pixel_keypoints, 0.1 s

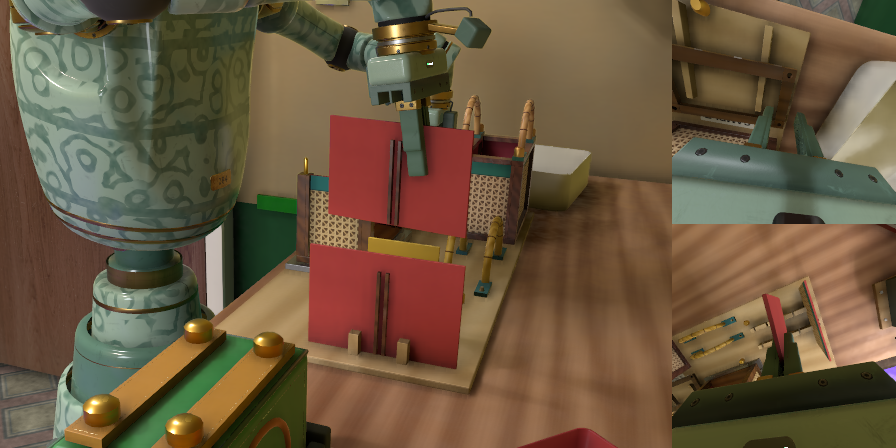R 93 -66 834, 13 97 22, -48 26 -84, 3. L 175 -104 1434, -4 95 31, 34 -28 90, 30. Base. Camera 406, 3 -95 -31

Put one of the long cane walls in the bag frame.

R569199537582358528573361536 L595324500 B500500500
